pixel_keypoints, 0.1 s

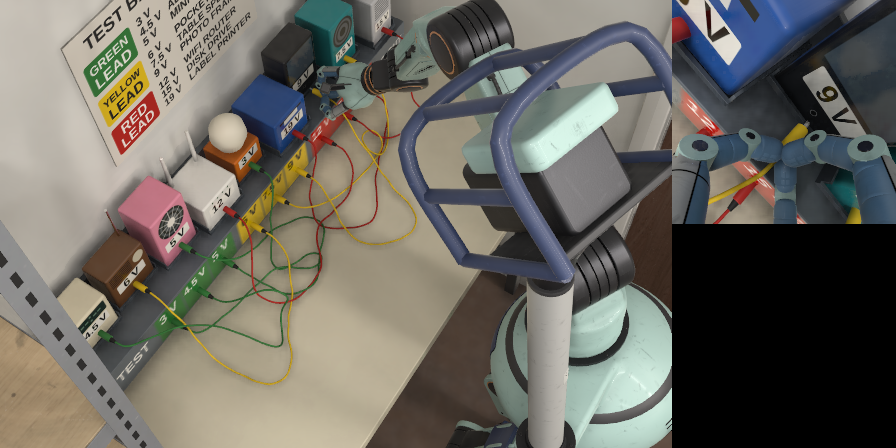R -25 -263 1865, -63 9 77, 21 -94 28, 2, tips 0 -9 133, 6 3 130, -9 6 133. Base. Camera 1541, -7 -53 -84

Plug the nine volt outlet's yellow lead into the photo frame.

R524289500485312500487302500t500505496i497498498m506495494 B500500500
